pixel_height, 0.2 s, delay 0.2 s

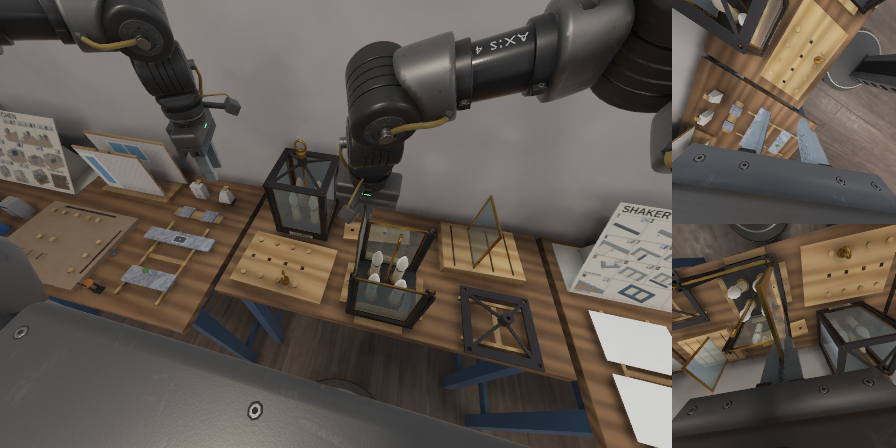R 63 408 351, 5 98 20, -97 0 24, 4. L -280 374 451, 0 100 0, 10 0 -99, 38. Base. Head 14 52. Camera 768, 0 79 62, 100 0 0

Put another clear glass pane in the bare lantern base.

R361235273500500500496 L213168394 B500500500
